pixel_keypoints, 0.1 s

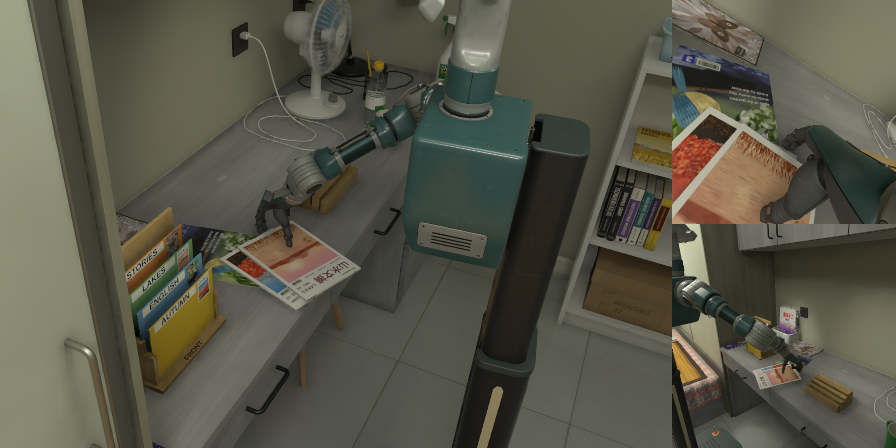R -151 26 1716, 0 86 51, -71 -36 61, 88, tips 15 -5 124, 23 98 125, 7 99 125, -10 40 66, -22 39 60. Base. Camera 1808, 6 -81 -58

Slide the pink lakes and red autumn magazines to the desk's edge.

R443458494460534492429508495t500499500i500500500m500500500r500500499l500500500 B500500500
